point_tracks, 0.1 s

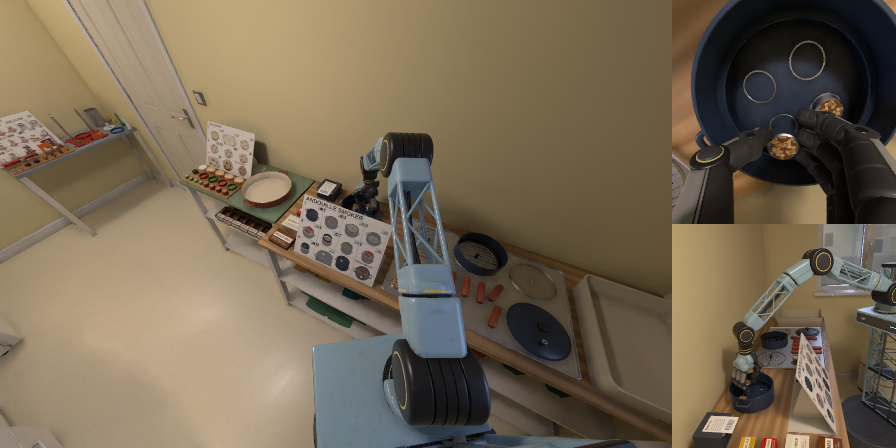R 175 -98 1254, 6 65 76, -49 -64 59, 31, tips 0 -28 176, 30 25 177, 0 26 178, -30 26 179. Base. Camera 933, 0 -67 -74
0: (367.3, 189.0, 1.163)
1: (368.9, 208.2, 1.238)
2: (363.7, 202.7, 1.269)
3: (0.000, -0.028, 0.176)
4: (0.030, 0.025, 0.177)
5: (0.000, 0.026, 0.178)
6: (-0.030, 0.026, 0.179)
base: (0.000, 0.000, 0.000)

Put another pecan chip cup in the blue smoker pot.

0: (366.7, 193.3, 1.183)
1: (367.6, 211.1, 1.264)
2: (363.9, 207.2, 1.285)
3: (0.000, -0.021, 0.174)
5: (0.000, 0.021, 0.176)
6: (-0.030, 0.019, 0.177)
